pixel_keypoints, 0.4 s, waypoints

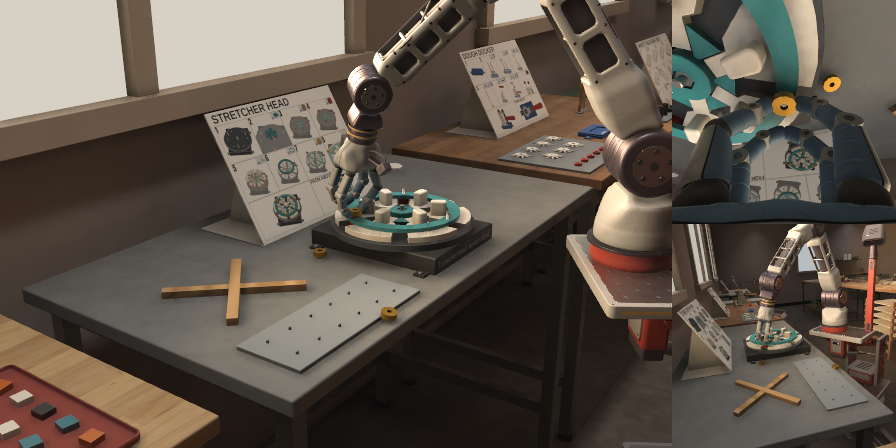R 29 -38 1552, -13 85 51, -79 22 -57, 20, tips 18 -18 146, 18 19 146, -18 5 141, -18 -5 141. Base. Camera 584, -2 -94 -34

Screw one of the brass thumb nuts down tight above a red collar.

R521392499520469497509472505t500525487i500464480m500479486r500521487 B500500500
